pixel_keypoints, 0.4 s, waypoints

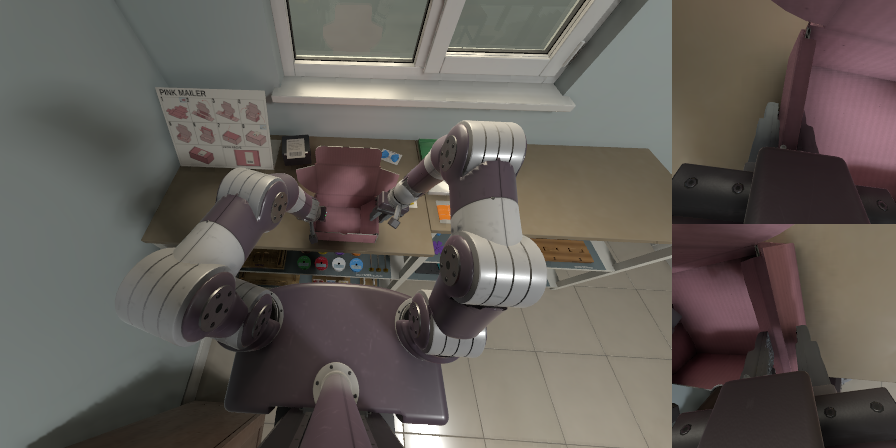R 145 -24 793, -33 39 86, 94 23 26, 25. L -80 -30 854, 2 7 100, 100 6 -2, 13. Base. Camera 751, 0 -49 -87

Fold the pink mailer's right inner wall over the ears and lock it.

R548466514533490524542493512 L474481500482486500476487500 B500500500
